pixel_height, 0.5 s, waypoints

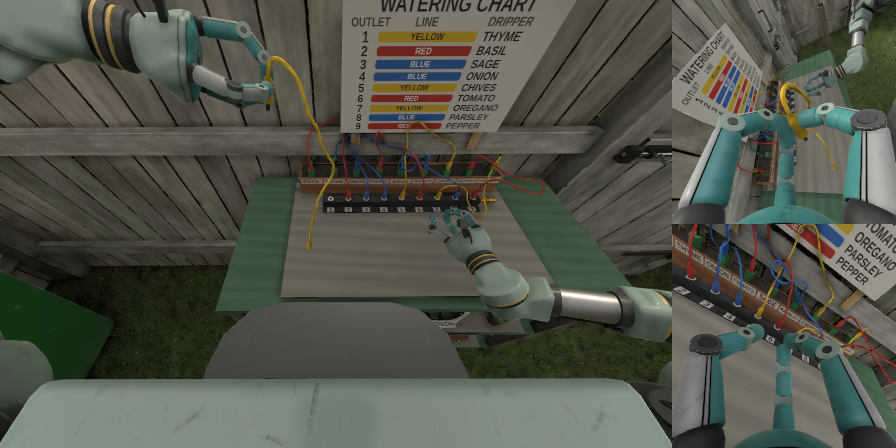R 299 472 381, -10 22 97, 100 0 10, 17, tips 0 -34 146, 8 4 147, -6 3 146. L -90 133 348, 91 35 21, 24 -4 -97, 7, tips 0 25 131, 5 1 132, -5 1 132. Base. Head 0 53. Camera 632, 0 80 60, 100 0 0

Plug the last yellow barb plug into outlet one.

R446216160500500500499t500499500i499500500m501500499 L271083499500500500509t500492497i481507482m519507483 B500500500 E500500
